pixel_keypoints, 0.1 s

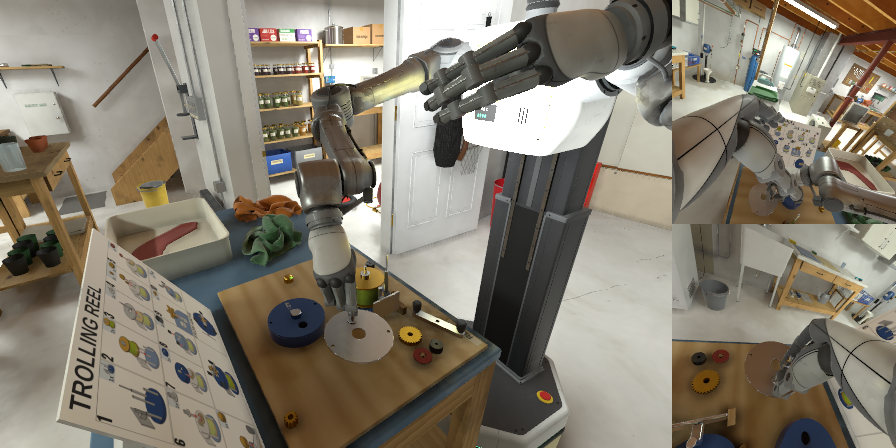R 29 147 565, 23 88 41, 1 42 -91, 0, tips 18 40 122, 19 60 124, 7 48 68, -11 47 60. L 148 -155 382, -63 26 73, 69 -24 68, 104, tips 9 10 133, 25 -112 135, 6 -113 135, -11 -113 131. Base. Camera 498, -4 -90 -43

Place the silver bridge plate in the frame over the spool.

R500506518516587518517597518t502518492i504484491m500500500r500499500 L740198501 B500500500
